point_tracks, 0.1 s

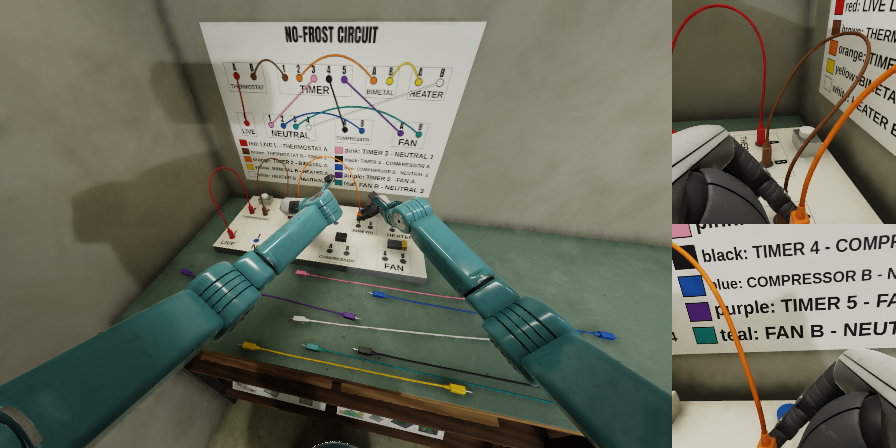R 80 -27 705, -64 33 69, 43 -59 68, 1, tips 14 35 126, 16 57 127, 7 45 64. L -119 -48 729, 5 7 100, 99 8 -6, 0, tips 15 -36 124, 16 -59 126, 7 -45 64. Base. Camera 525, 0 -75 -66
0: (391.6, 198.7, 0.622)
1: (359.3, 216.1, 0.697)
2: (361.6, 212.4, 0.712)
3: (0.014, 0.035, 0.126)
4: (0.016, 0.057, 0.127)
5: (0.007, 0.045, 0.064)
10: (288.9, 202.4, 0.610)
11: (301.6, 208.4, 0.728)
12: (295.4, 207.9, 0.730)
13: (0.015, -0.036, 0.124)
14: (0.016, -0.059, 0.126)
15: (0.007, -0.045, 0.064)
base: (0.000, 0.000, 0.000)

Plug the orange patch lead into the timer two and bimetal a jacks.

0: (391.7, 198.7, 0.622)
1: (359.4, 216.1, 0.698)
2: (361.6, 212.5, 0.711)
3: (0.016, 0.047, 0.122)
4: (0.018, 0.046, 0.124)
10: (289.2, 202.4, 0.609)
11: (301.5, 208.4, 0.729)
12: (295.5, 208.0, 0.730)
13: (0.017, -0.044, 0.122)
14: (0.017, -0.050, 0.123)
15: (0.007, -0.045, 0.063)
